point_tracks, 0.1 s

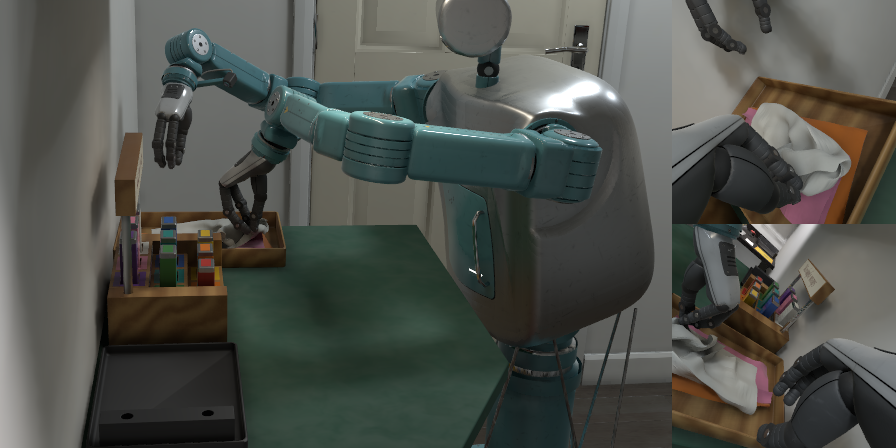R -295 -117 1812, -6 98 19, -20 17 -96, 33, tips 15 23 125, 21 70 125, 4 71 125. L -149 0 1723, 11 95 29, 96 -3 -26, 0, tips 12 -40 125, 21 -47 124, 5 -49 126. Base. Camera 1416, 4 -95 -32
0: (174.1, 91.5, 1.790)
1: (177.2, 156.6, 1.838)
2: (166.8, 159.7, 1.787)
3: (0.015, 0.023, 0.125)
4: (0.021, 0.070, 0.125)
5: (0.004, 0.071, 0.125)
10: (239.0, 155.3, 1.687)
11: (254.0, 222.7, 1.720)
12: (243.1, 223.0, 1.725)
13: (0.012, -0.040, 0.125)
14: (0.021, -0.047, 0.124)
15: (0.005, -0.049, 0.126)
base: (0.000, 0.000, 0.000)

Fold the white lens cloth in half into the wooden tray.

0: (174.8, 93.7, 1.788)
1: (177.8, 158.6, 1.840)
2: (165.4, 162.2, 1.778)
3: (0.015, 0.015, 0.125)
4: (0.021, 0.078, 0.125)
5: (0.004, 0.079, 0.125)
10: (238.8, 155.2, 1.688)
11: (253.9, 222.6, 1.720)
12: (242.9, 223.0, 1.725)
13: (0.019, -0.069, 0.112)
14: (0.019, -0.031, 0.117)
15: (0.005, -0.037, 0.120)
